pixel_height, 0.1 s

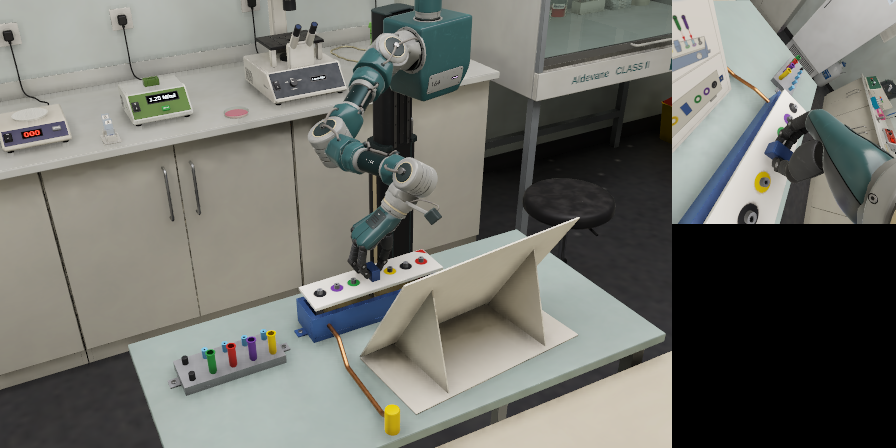R 46 858 1318, -4 99 14, -89 3 -45, 17, tips 16 31 124, 24 63 125, 6 62 125, -10 43 56, -22 42 51. Base. Camera 968, -2 49 87, 100 4 0

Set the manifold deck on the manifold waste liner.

R369272103499503501485t501517495i499492497m500490496r500500501l500500500 B500500500
